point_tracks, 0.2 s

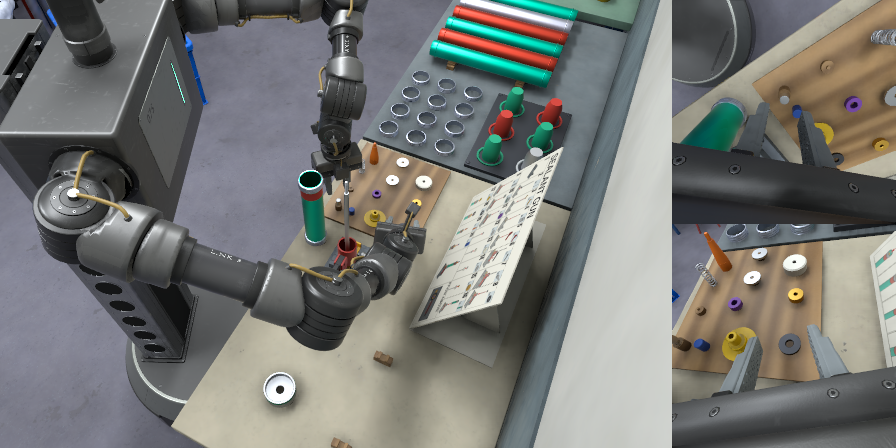R 161 -1 1283, 19 -33 93, 98 16 -14, 50. L 4 -91 1317, 3 58 81, 95 -27 16, 33. Base. Camera 1109, -2 -58 -82
0: (398.1, 240.5, 1.172)
1: (387.4, 220.4, 1.288)
2: (416.6, 224.9, 1.278)
10: (335.4, 152.5, 1.219)
11: (346.8, 183.2, 1.321)
12: (326.4, 188.7, 1.313)
base: (0.000, 0.000, 0.000)

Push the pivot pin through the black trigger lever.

0: (398.1, 240.5, 1.171)
1: (387.4, 220.4, 1.288)
2: (416.6, 224.9, 1.278)
10: (335.7, 158.4, 1.236)
11: (346.9, 188.3, 1.338)
12: (326.8, 193.8, 1.330)
